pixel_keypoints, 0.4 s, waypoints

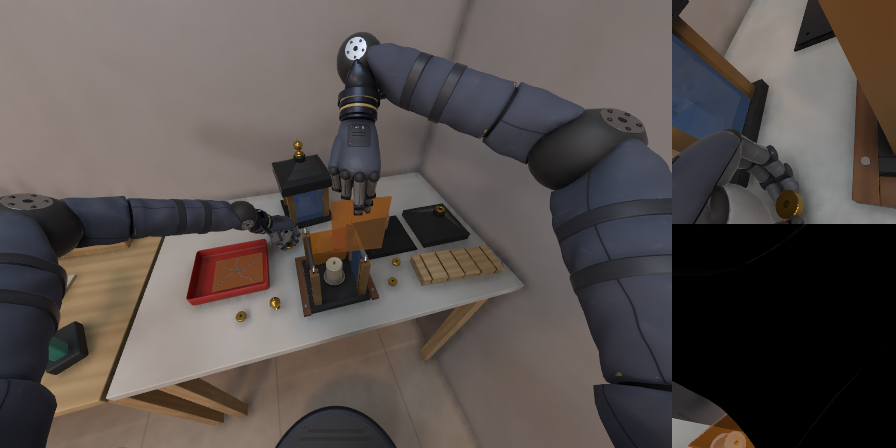R 47 -32 403, 1 74 68, -7 67 -74, 0, tips 14 37 124, 23 48 125, 6 52 125, -10 43 56, -22 42 51. L -155 68 747, -1 71 70, -63 54 -55, 18, tips 15 -31 124, 24 -63 125, 6 -64 125, -10 -43 55, -22 -42 51. Base. Head 0 45. Camera 590, 0 -71 -71

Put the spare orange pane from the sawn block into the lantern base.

R506404535506489528507501529t503512496i499498499m500496498r500499500l500500500 L446490500450532506454526494t501484495i498509497m500509497r500500500l501501501 E500500
